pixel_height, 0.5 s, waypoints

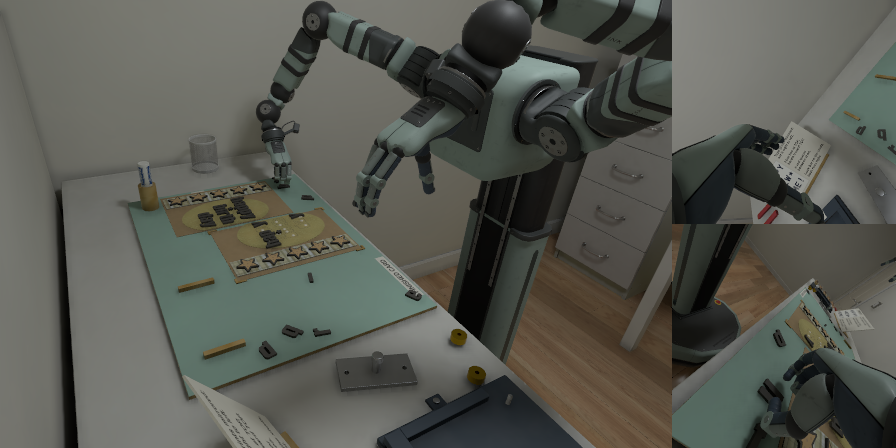R -124 557 1183, 1 100 0, 39 0 -92, 16, tips 14 19 91, 14 59 92, 5 37 63, -8 34 56. L 84 237 483, 0 100 0, 88 0 47, 81, tips 13 10 103, 18 -89 104, 3 -89 105, -11 -90 102. Base. Camera 584, 2 50 86, 100 -5 0

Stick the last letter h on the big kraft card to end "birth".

R283187006500500500501t500500500i500500500m500500499r500500498 L395193347500500500500
